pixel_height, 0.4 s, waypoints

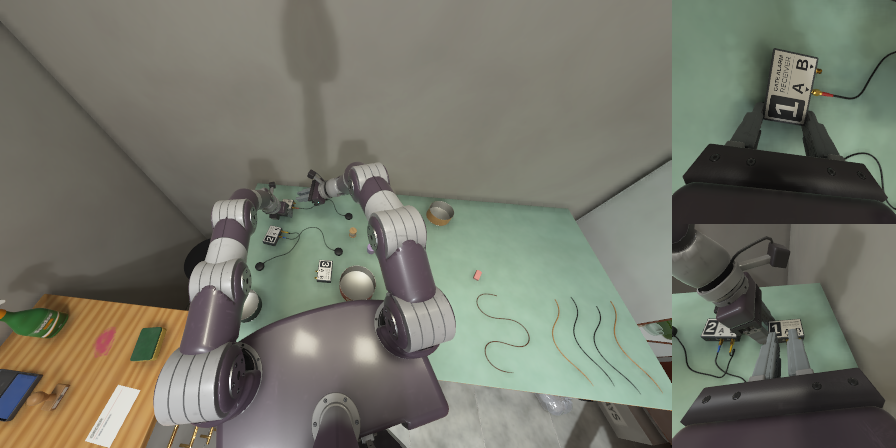R -148 715 620, -81 54 22, 15 -18 97, 15. L -237 820 608, 12 92 38, 99 -7 -15, 54. Base. Camera 842, 0 83 56, 100 0 0

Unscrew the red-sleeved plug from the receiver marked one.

R294196115502499506500 L282211035508504461490
